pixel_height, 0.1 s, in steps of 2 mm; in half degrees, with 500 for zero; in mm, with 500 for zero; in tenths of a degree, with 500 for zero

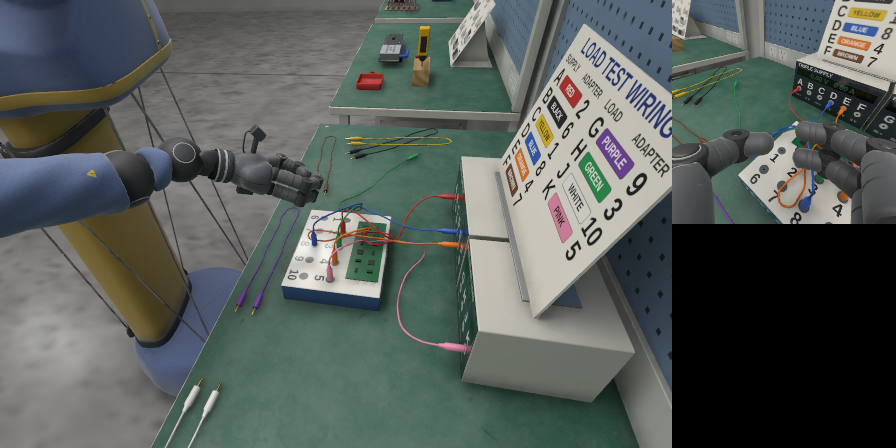R -70 432 655, 81 44 38, 43 -2 -90, 20, tips 0 -22 158, 15 21 160, -15 20 159. Base. Camera 1416, -3 65 76, 100 5 0

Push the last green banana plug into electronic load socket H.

R317176493495481513501i500500499m500500500 B500500500
